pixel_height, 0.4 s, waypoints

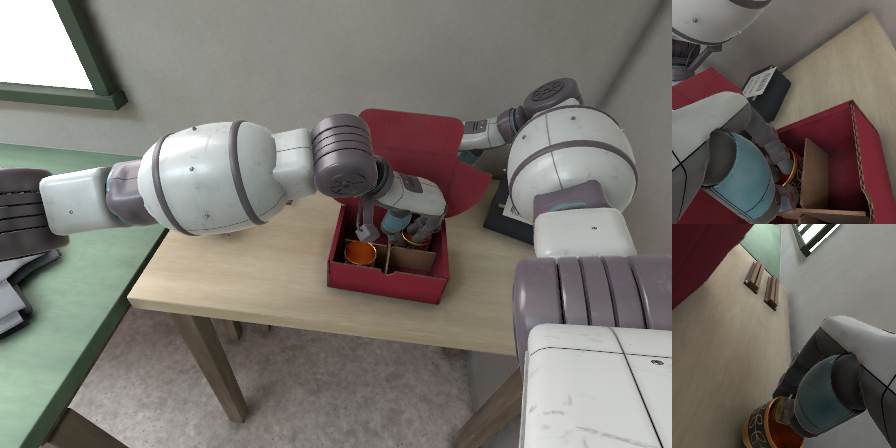R 243 458 634, -11 95 30, -94 -20 29, 0, tips 21 51 153, 28 67 154, 6 67 154. L 147 459 439, 6 98 21, -95 12 -27, 14, tips 21 -41 153, 30 -75 154, 6 -75 154. Base. Camera 522, 2 70 71, 100 -3 0

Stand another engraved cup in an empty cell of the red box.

R464161128505498492500t505528487i501480491m501491496 L408235063500500500499t500500501i500500500m499499500 B500500500
